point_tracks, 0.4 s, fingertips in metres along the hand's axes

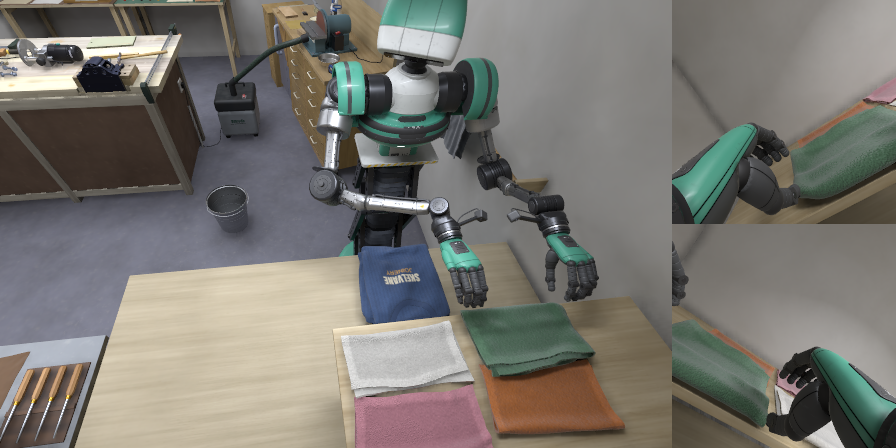R 321 171 781, 14 97 19, 11 18 -98, 50, tips 15 14 124, 21 79 125, 4 80 125, -13 79 122, -27 82 110. L 543 161 792, -2 98 19, -11 -19 98, 41, tips 15 -19 124, 21 -75 125, 4 -76 125, -12 -76 122, -27 -78 109. Base. Camera 1126, 2 -64 -77
0: (466.6, 246.5, 0.759)
1: (462.5, 289.2, 0.816)
2: (477.6, 300.7, 0.747)
3 thumb: (0.015, 0.014, 0.124)
4 index: (0.021, 0.079, 0.125)
5 middle: (0.004, 0.080, 0.125)
6 ring: (-0.013, 0.079, 0.122)
7 little: (-0.027, 0.082, 0.110)
10: (567.2, 241.5, 0.769)
11: (550.2, 285.0, 0.822)
12: (570.0, 294.9, 0.762)
13 thumb: (0.015, -0.019, 0.124)
14 index: (0.021, -0.075, 0.125)
15 middle: (0.004, -0.076, 0.125)
16 ring: (-0.012, -0.076, 0.122)
17 little: (-0.027, -0.078, 0.109)
base: (0.000, 0.000, 0.000)

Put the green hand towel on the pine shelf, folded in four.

0: (461.1, 238.0, 0.742)
1: (454.0, 279.7, 0.809)
2: (469.0, 293.2, 0.739)
3 thumb: (0.015, 0.013, 0.124)
4 index: (0.021, 0.080, 0.125)
5 middle: (0.004, 0.081, 0.125)
6 ring: (-0.013, 0.082, 0.122)
7 little: (-0.027, 0.084, 0.109)
10: (574.1, 239.6, 0.741)
11: (553.4, 281.3, 0.805)
12: (573.6, 293.7, 0.747)
16 ring: (-0.012, -0.075, 0.122)
17 little: (-0.027, -0.077, 0.109)
